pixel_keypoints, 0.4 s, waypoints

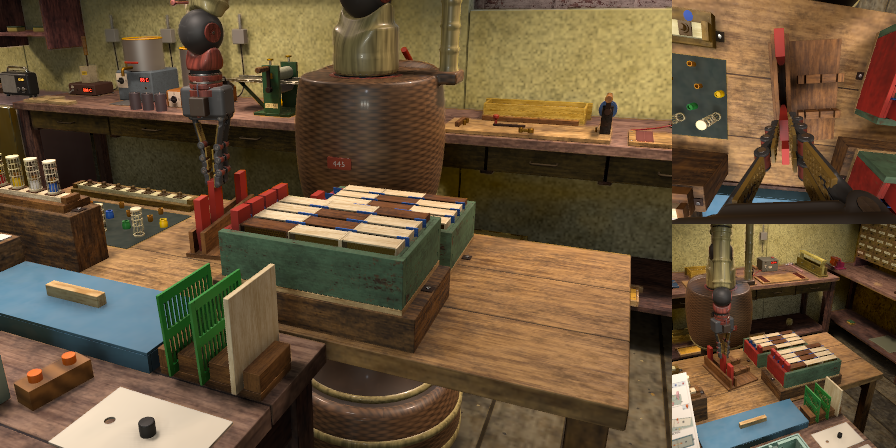R -245 -99 1230, 2 94 34, 96 7 -26, 13. Base. Camera 1211, -2 -94 -35

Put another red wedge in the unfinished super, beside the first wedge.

R380276476380368476391369478 B500500500
